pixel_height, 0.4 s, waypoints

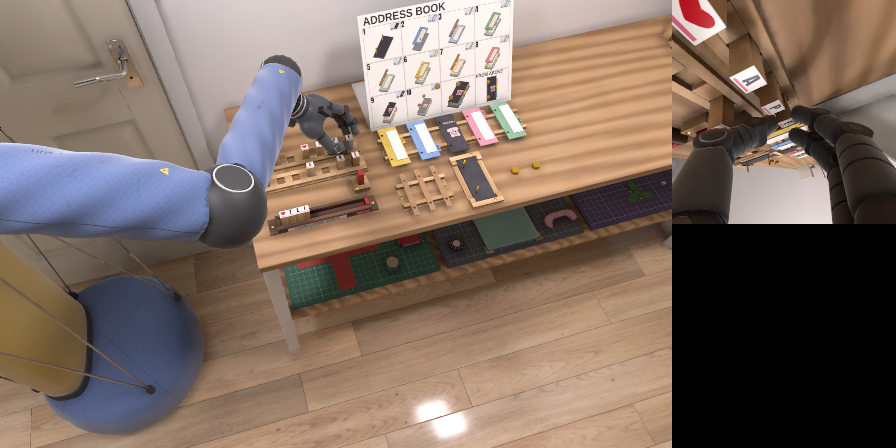R 14 1009 856, 63 76 14, 12 -28 95, 13, tips 0 -18 177, 15 18 179, -15 17 178. Base. Camera 1067, -1 86 51, 100 2 0

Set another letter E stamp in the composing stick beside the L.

R347133071500500500487t500507497i500493497m500495498
